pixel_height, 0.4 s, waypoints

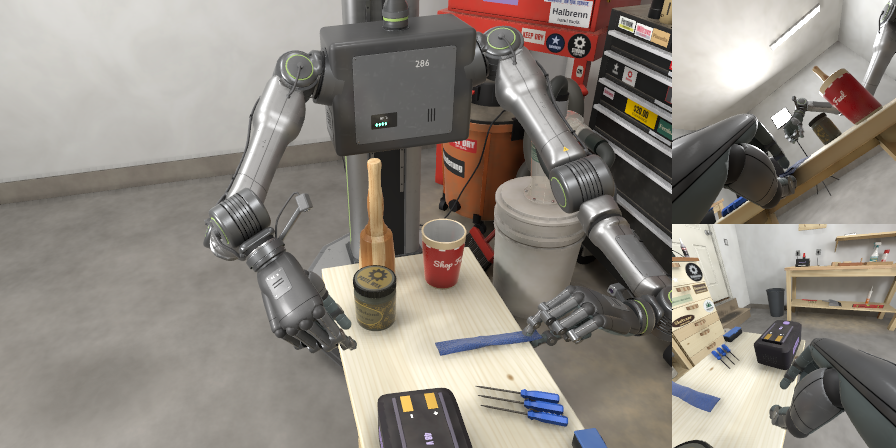R -24 622 641, 57 82 9, 16 0 -99, 14, tips 18 33 148, 18 79 149, 7 51 88, -12 48 79, -25 47 71. L 302 708 700, -85 50 -16, 49 87 7, 3, tips 18 -41 147, 19 -72 148, 7 -51 88, -12 -48 79, -25 -46 71. Camera 714, -3 55 84, 100 6 0

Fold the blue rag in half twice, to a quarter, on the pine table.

R345331092500500500501t500501500i499499500m500500500r500500500l499500499 L535333007500500500499t500499500i500500501m500500500r500500500l500500500
